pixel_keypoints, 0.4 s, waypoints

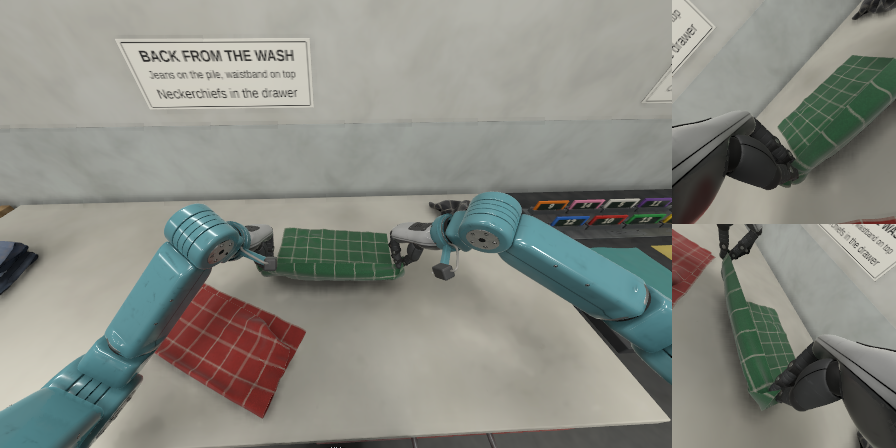R 146 87 526, -1 73 69, -60 -56 58, 0, tips 9 46 123, 21 46 124, 8 55 128. L -155 88 524, 0 73 68, -9 68 -73, 0, tips 15 -40 125, 21 -48 125, 6 -46 125. Base. Head 0 42. Camera 1369, 0 -74 -67

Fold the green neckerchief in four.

R574537479568598467562590470t509527487i498483491m497484492 L415541466427601469430588470t504469485i498519490m499510494 B500499500 E500501
